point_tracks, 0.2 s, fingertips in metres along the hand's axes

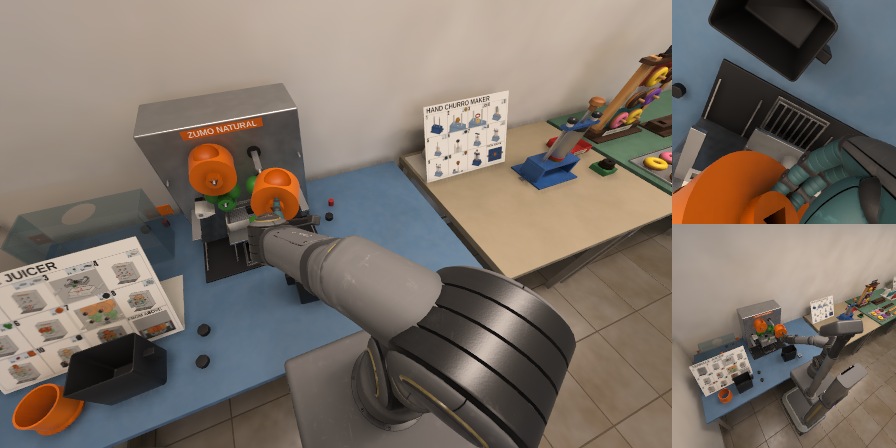R -141 -34 618, -13 -71 69, -25 69 67, 33, tips 13 17 104, 19 62 105, 4 63 105. Base. Camera 784, 0 -64 -77
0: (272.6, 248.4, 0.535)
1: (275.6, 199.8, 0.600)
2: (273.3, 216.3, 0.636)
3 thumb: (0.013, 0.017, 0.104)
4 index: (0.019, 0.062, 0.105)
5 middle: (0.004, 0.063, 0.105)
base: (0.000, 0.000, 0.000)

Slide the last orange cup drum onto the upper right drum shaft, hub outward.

0: (276.5, 240.5, 0.549)
1: (269.1, 195.4, 0.611)
2: (270.2, 207.3, 0.638)
3 thumb: (0.015, 0.043, 0.096)
4 index: (0.017, 0.044, 0.100)
5 middle: (0.004, 0.054, 0.103)
